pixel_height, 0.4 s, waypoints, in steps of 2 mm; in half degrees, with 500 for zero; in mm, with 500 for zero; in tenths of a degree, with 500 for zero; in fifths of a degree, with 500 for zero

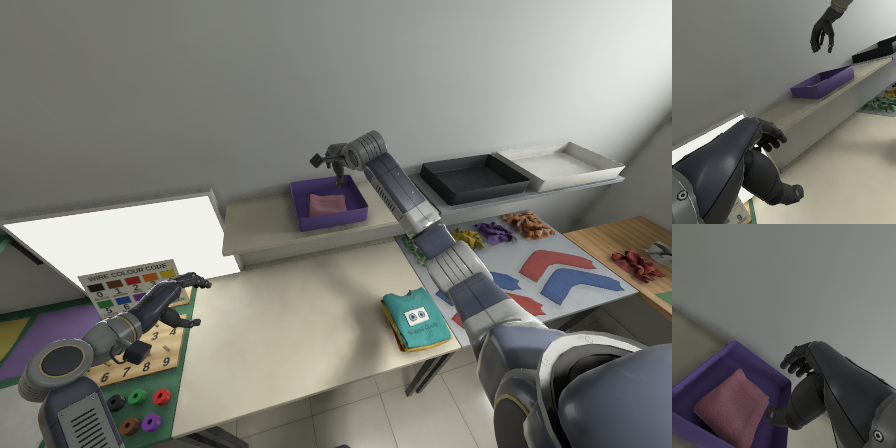R -5 387 654, -11 93 34, -29 -35 89, 59, tips 15 10 124, 21 83 125, 3 84 125, -13 85 122, -28 87 109. L -321 525 301, 33 86 39, -5 42 -90, 67, tips 15 -6 125, 21 -88 126, 4 -88 125, -13 -88 122, -27 -89 109. Base. Head -15 42. Camera 1703, 0 67 74, 100 0 0

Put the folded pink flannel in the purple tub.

R337168666502498501503t500500500i500501500m500500500r500501500l500501500 L199302589500500500501t500500500m500500499r500501500l500499500 B501500500 E501500
